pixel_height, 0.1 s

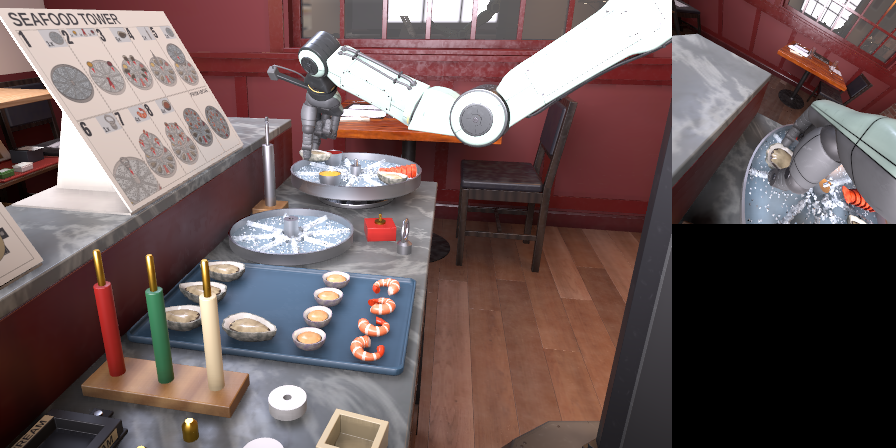R -58 291 1245, -17 98 5, 25 -1 97, 27, tips 20 24 149, 20 86 150, 8 53 78, -13 51 69. Base. Camera 404, 0 36 93, 100 0 0

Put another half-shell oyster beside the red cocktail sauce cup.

R311149105501513500484t501508499i501493499m500500500r500499501 B500500500
